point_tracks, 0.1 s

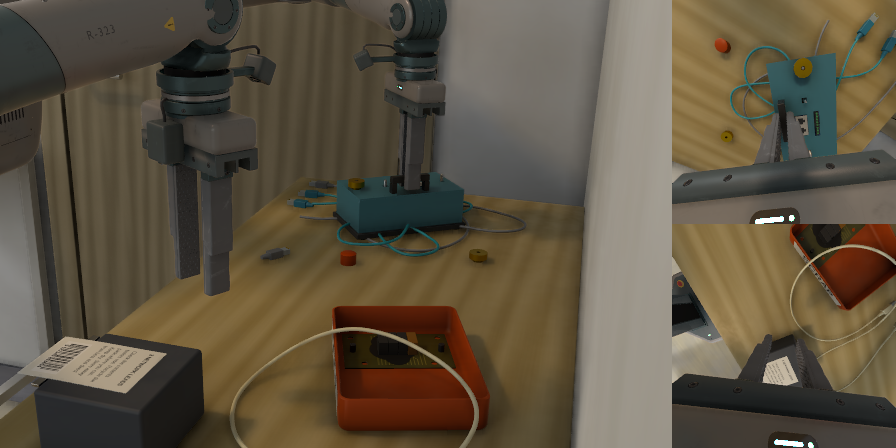R -134 49 814, -2 94 34, 67 27 -69, 42. L 119 -71 1317, -2 94 34, -33 -32 89, 10. Base. Camera 466, 2 -94 -34
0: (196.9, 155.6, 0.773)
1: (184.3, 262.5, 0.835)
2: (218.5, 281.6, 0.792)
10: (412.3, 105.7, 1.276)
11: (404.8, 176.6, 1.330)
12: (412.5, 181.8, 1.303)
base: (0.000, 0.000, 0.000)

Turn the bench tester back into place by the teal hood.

0: (196.8, 155.5, 0.773)
1: (184.2, 262.5, 0.835)
2: (218.4, 281.6, 0.792)
10: (412.2, 104.1, 1.289)
11: (405.1, 175.4, 1.338)
12: (411.8, 178.5, 1.321)
